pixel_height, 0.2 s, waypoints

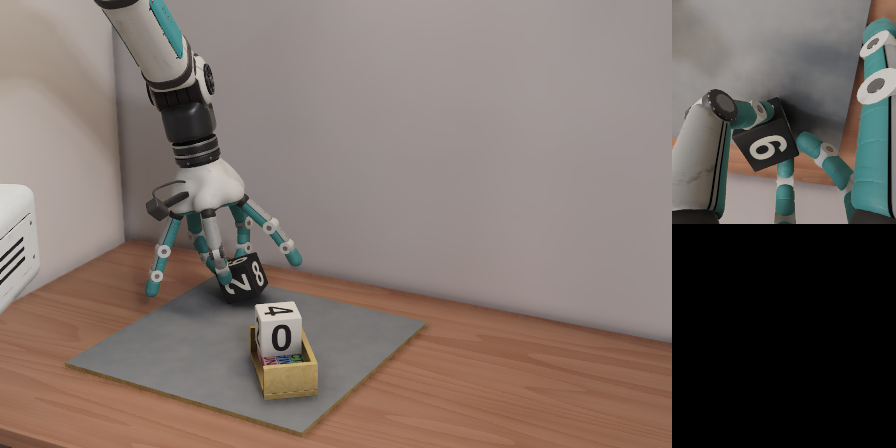R -144 566 1388, 20 98 -5, -7 7 100, 39, tips 0 -29 146, 97 -31 142, 12 17 143, -18 27 147, -94 -31 142. Base. Camera 618, 0 34 94, 100 -1 0

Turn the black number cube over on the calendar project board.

R217270047500500502485t500508497i499501500m501501499r505489496l505501503 B500500500
